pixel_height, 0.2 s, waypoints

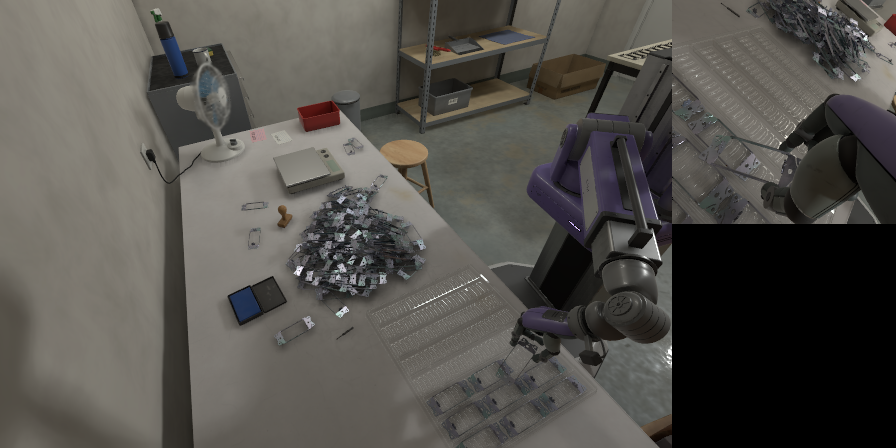R 352 738 358, -8 99 -14, -63 6 78, 14, tips 14 25 122, 15 75 123, 7 33 78, -8 30 70, -18 31 63. Base. Camera 819, -6 68 73, 100 9 0

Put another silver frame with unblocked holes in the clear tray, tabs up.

R540340065503521506486t500505499i500495500m500500500r500500499l501499500 B500500500
